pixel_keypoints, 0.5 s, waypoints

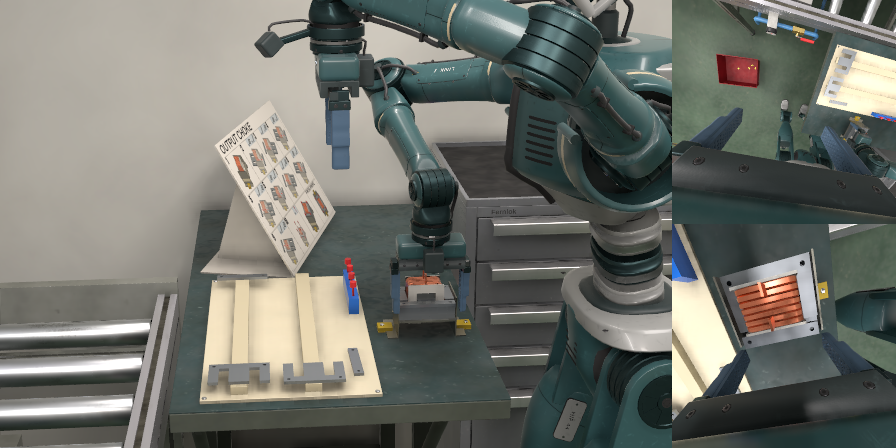R 157 135 1891, 1 93 38, 100 -3 6, 101. L 2 -96 1394, 1 95 31, -7 -31 95, 110. Base. Camera 788, -1 -95 -31

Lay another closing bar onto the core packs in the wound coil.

R593520500559619500624616500 L499240500 B499500500
